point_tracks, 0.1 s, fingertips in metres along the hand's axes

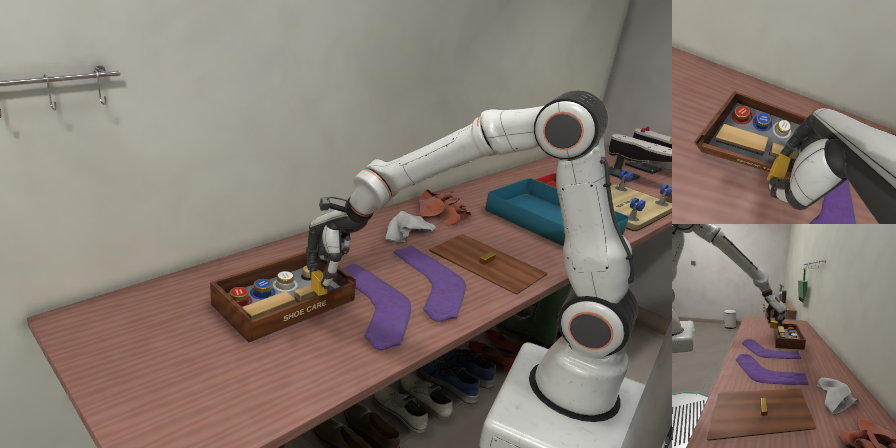R -39 124 1407, -17 96 22, -49 -27 83, 23, tips 21 36 176, 21 95 178, 9 64 89, -15 60 79, -31 60 72. Camera 871, 7 -89 -45
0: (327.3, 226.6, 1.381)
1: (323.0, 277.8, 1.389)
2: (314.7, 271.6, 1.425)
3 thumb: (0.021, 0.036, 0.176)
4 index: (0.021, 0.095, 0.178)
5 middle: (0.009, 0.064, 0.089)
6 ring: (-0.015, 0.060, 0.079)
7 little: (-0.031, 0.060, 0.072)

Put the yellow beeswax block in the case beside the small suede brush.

0: (331.4, 220.4, 1.417)
1: (326.8, 269.4, 1.432)
2: (320.8, 265.6, 1.454)
3 thumb: (0.023, 0.053, 0.173)
4 index: (0.024, 0.079, 0.174)
7 little: (-0.030, 0.059, 0.073)
